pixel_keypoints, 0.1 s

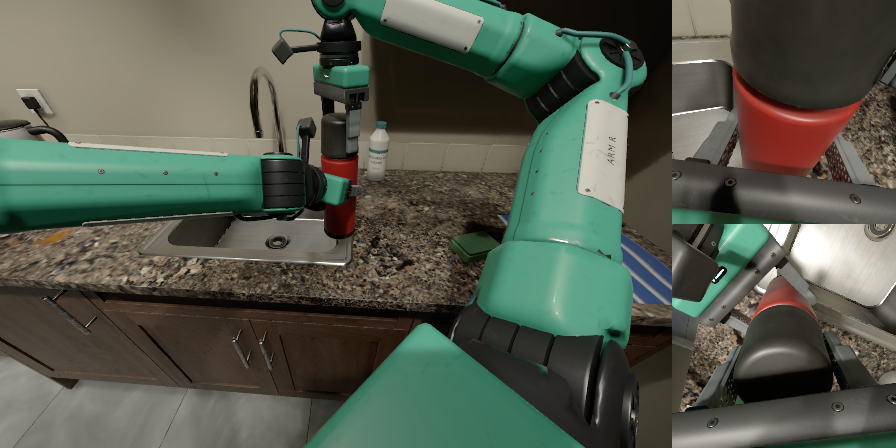R 8 -163 469, 3 80 60, -49 -52 70, 73. L 8 -84 529, 42 -14 90, 88 29 -37, 73. Head -41 38. Camera 1339, 0 -79 -61

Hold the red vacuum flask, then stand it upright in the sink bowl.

R503260497521377533485366469 L474440502520448501488434497
